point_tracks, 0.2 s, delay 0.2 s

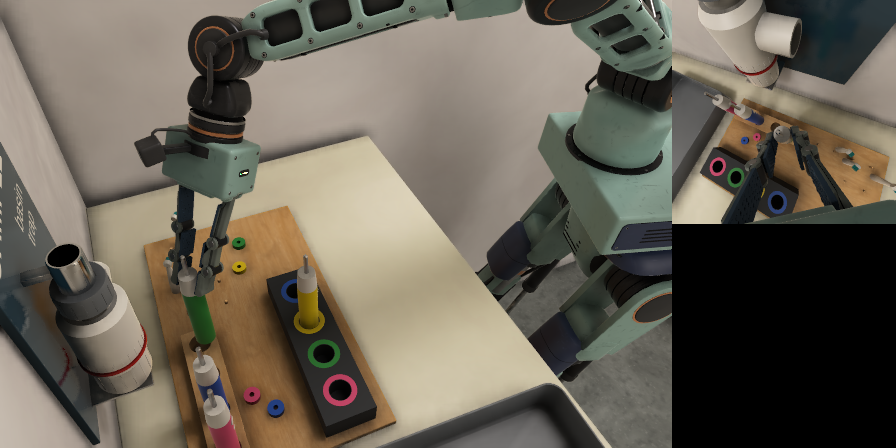R -181 62 693, -23 90 36, -87 -36 35, 26. Base. Camera 721, 0 -70 -71
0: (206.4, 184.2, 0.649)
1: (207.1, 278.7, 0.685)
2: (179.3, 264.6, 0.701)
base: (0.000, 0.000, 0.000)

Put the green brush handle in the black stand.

0: (253.7, 184.9, 0.623)
1: (236.5, 277.3, 0.665)
2: (219.8, 260.4, 0.684)
